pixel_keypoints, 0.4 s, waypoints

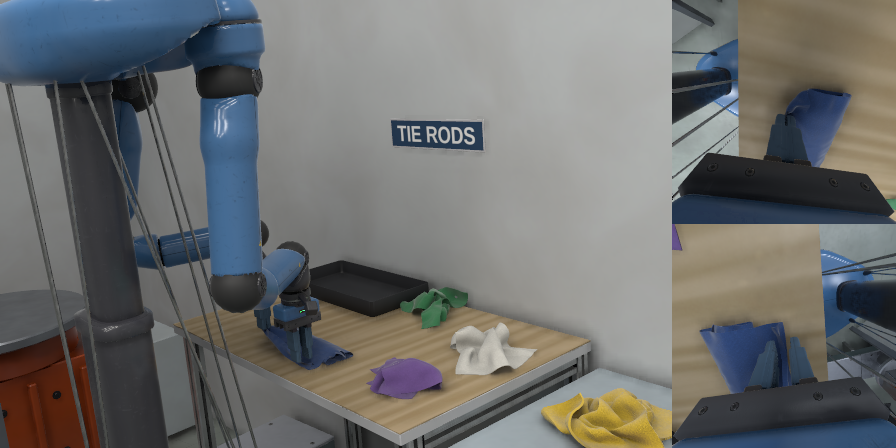R -77 292 1751, 9 97 22, -80 20 -57, 20. L -175 240 1892, 9 97 22, 80 -20 56, 2. Base. Camera 1544, -9 -97 -22

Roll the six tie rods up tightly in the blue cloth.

R460593505478663509452676500 L422575500432643501423649499 B500500500
